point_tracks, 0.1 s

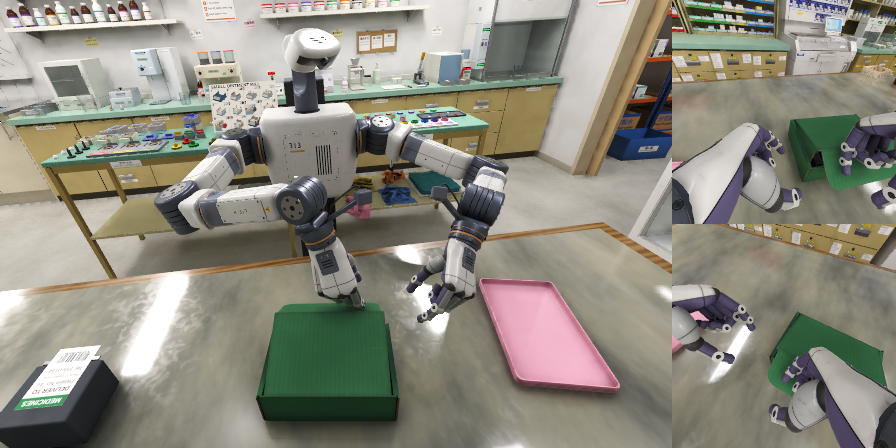R 47 132 622, 40 47 78, 12 82 -56, 21, tips 15 22 125, 14 73 125, 7 43 74, -10 40 66, -21 39 59. L 156 147 585, -60 67 42, -7 -58 81, 36, tips 15 -12 125, 15 -82 126, 6 -44 74, -10 -41 66, -21 -39 60. Base. Camera 569, -5 -84 -53
0: (334.0, 266.4, 0.528)
1: (356.4, 278.6, 0.634)
2: (359.7, 297.5, 0.611)
3: (0.015, 0.022, 0.125)
4: (0.014, 0.073, 0.125)
5: (0.007, 0.043, 0.074)
6: (-0.010, 0.040, 0.066)
7: (-0.021, 0.039, 0.059)
10: (466.3, 261.2, 0.534)
11: (412.8, 289.3, 0.608)
12: (421.2, 312.2, 0.562)
13: (0.015, -0.012, 0.125)
14: (0.015, -0.082, 0.126)
15: (0.006, -0.044, 0.074)
16: (-0.010, -0.041, 0.066)
17: (-0.021, -0.039, 0.060)
base: (0.000, 0.000, 0.000)

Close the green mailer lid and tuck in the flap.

0: (333.6, 258.5, 0.519)
1: (356.3, 272.2, 0.624)
2: (359.7, 290.9, 0.602)
3: (0.015, 0.023, 0.125)
4: (0.015, 0.072, 0.125)
5: (0.007, 0.044, 0.074)
10: (466.3, 261.3, 0.534)
11: (412.7, 289.3, 0.608)
12: (421.2, 312.4, 0.562)
16: (-0.010, -0.041, 0.067)
17: (-0.021, -0.039, 0.059)
